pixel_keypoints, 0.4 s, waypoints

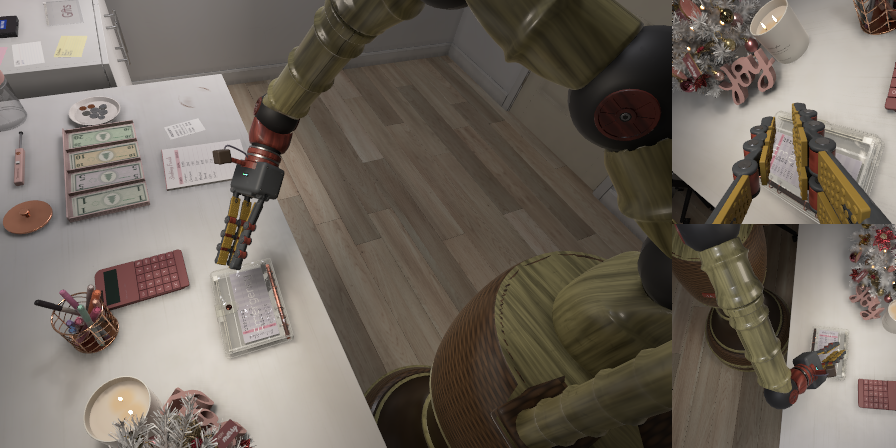R -189 61 719, -28 96 -5, -71 -17 68, 17. Camera 767, 11 -61 -78

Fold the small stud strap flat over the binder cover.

R440397503433496481403480523
